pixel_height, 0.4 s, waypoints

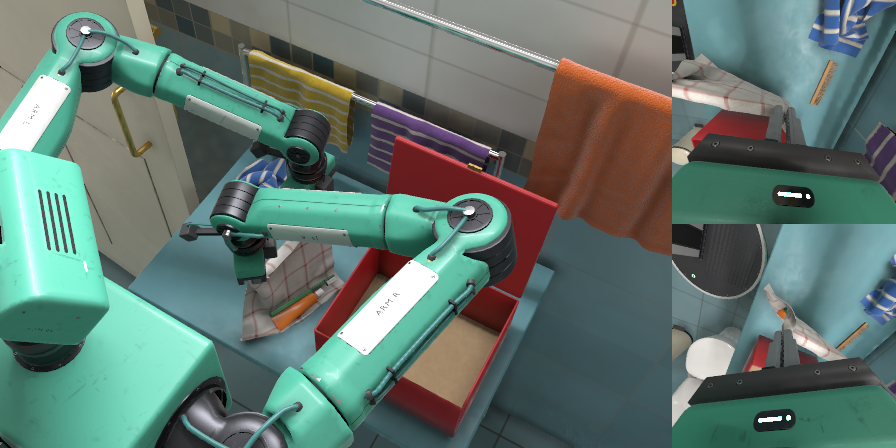R -156 1131 682, 3 100 5, -12 -4 99, 2. L -65 1140 826, -1 100 0, 53 1 85, 7. Base. Camera 1328, -1 82 57, 100 1 0

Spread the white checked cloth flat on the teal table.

R260268216499502500502 L313204208500500500499 B500500500
